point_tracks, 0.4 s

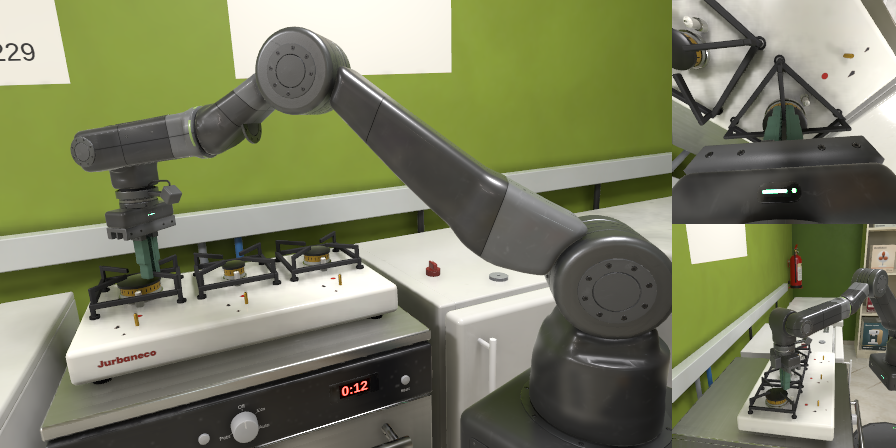R -340 85 800, 6 97 23, -41 23 -88, 6. Base. Camera 1215, -7 -97 -23
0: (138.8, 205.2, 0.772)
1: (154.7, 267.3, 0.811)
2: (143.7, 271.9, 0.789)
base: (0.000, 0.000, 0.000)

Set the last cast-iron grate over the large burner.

0: (139.7, 208.0, 0.773)
1: (158.3, 268.6, 0.819)
2: (141.4, 275.8, 0.784)
